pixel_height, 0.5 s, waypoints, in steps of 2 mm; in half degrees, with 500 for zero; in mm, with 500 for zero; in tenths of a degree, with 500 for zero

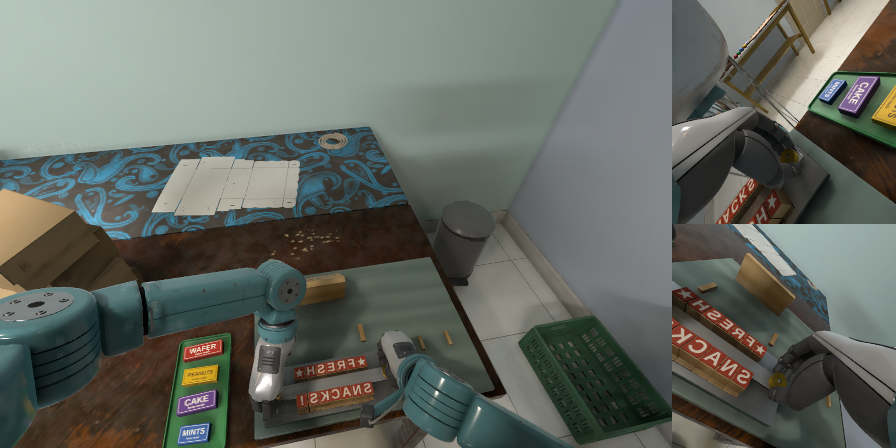R 102 623 218, -1 100 0, -7 0 100, 19, tips 14 30 124, 25 63 125, 6 65 125. L -116 625 180, 0 100 0, 9 0 100, 20, tips 15 -29 124, 24 -63 125, 6 -65 125. Base. Camera 1422, 0 72 70, 100 0 0

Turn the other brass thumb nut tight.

R389369399500501500515t501489500i499511500m500509500 L272391398500500500515t500511500i500490500m500490500
